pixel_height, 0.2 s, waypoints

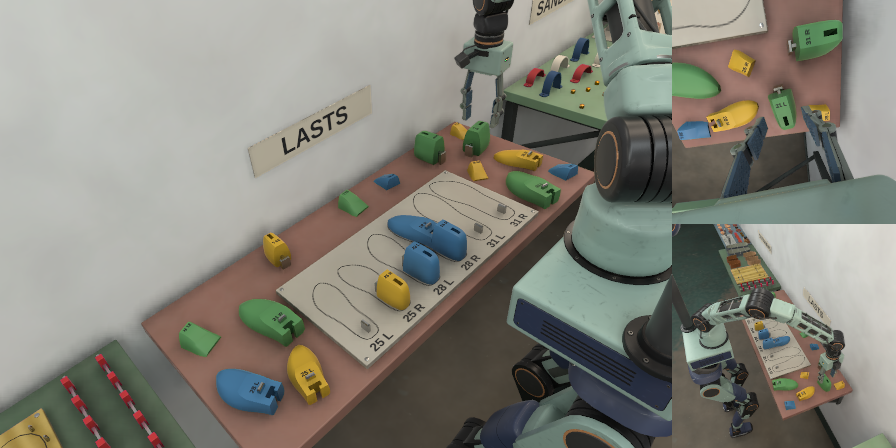R 301 627 1128, 0 100 1, -76 -1 65, 62. Base. Camera 724, -6 64 76, 100 10 0

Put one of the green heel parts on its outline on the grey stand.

R479120081 B500500500
